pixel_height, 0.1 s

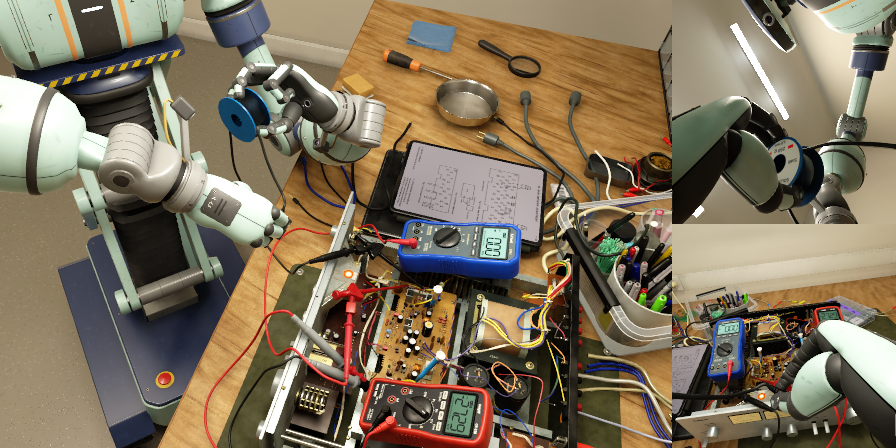R -49 613 539, 37 79 50, 80 1 -60, 0, tips 15 37 124, 16 54 125, 6 45 63, -10 44 55. L -95 520 651, -58 -16 -80, 51 70 -51, 37, tips 15 -20 123, 24 -73 125, 6 -71 125, -10 -43 56. Camera 879, 4 75 66, 100 -5 0

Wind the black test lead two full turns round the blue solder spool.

R258226229500500500500t503517494i503484494m500500500r500499501 L247099380500500500485t502475494i498512498m500511497r500501501
